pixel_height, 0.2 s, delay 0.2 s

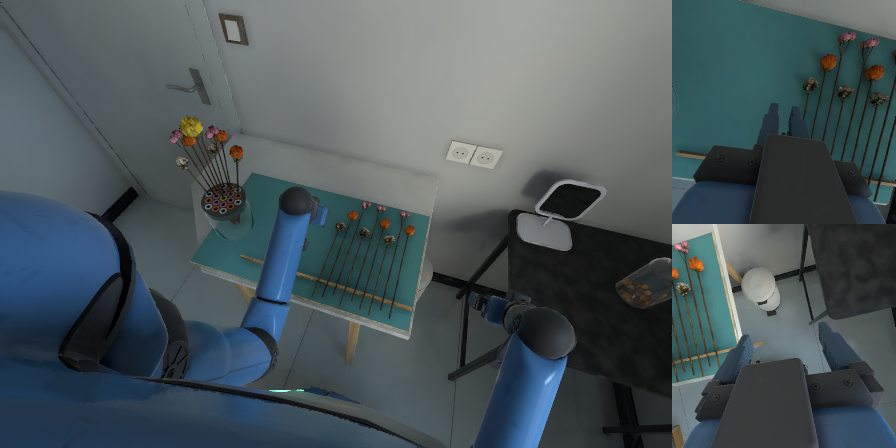R 364 654 243, 20 85 49, 93 0 -38, 94. L -60 707 530, 13 88 46, 95 1 -30, 18. Base. Head 22 54. Camera 834, 0 81 59, 100 0 0

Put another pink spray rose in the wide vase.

R495306179 L342227095465502510500 B500500500
